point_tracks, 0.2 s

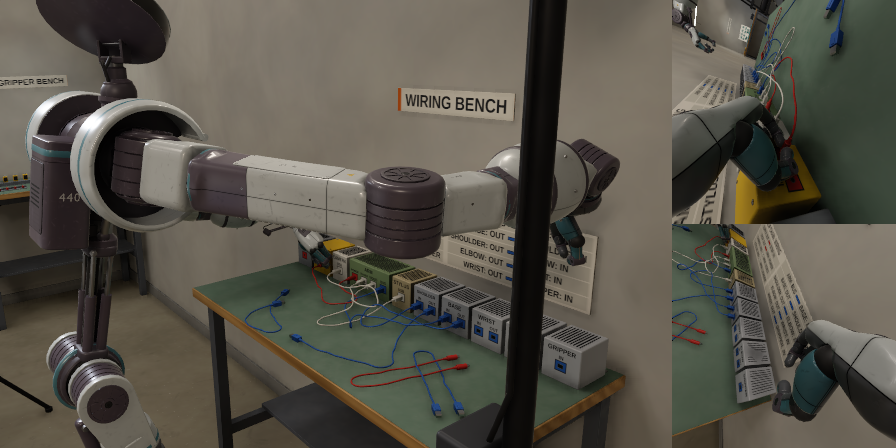R 495 78 1302, 22 94 25, 4 -27 96, 14, tips 24 34 133, 26 83 136, 9 55 93. L -34 139 2111, 50 74 45, -47 -21 86, 0, tips 33 -45 134, 28 -71 135, 8 -56 78. Base. Camera 739, -2 -96 -27
0: (562.1, 205.8, 1.272)
1: (571.9, 262.4, 1.286)
2: (566.5, 257.1, 1.319)
3: (0.024, 0.034, 0.133)
4: (0.026, 0.083, 0.136)
5: (0.009, 0.055, 0.093)
10: (306.7, 238.0, 2.056)
11: (323.6, 262.7, 2.119)
12: (326.3, 264.3, 2.102)
13: (0.033, -0.045, 0.134)
14: (0.028, -0.071, 0.135)
15: (0.008, -0.056, 0.078)
base: (0.000, 0.000, 0.000)

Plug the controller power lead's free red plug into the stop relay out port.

0: (562.7, 206.4, 1.273)
1: (572.3, 262.9, 1.287)
2: (567.0, 257.7, 1.320)
3: (0.024, 0.033, 0.133)
4: (0.025, 0.082, 0.135)
10: (309.3, 236.7, 2.063)
11: (326.0, 261.5, 2.125)
12: (328.6, 263.1, 2.108)
13: (0.028, -0.067, 0.120)
14: (0.032, -0.050, 0.122)
15: (0.009, -0.056, 0.078)
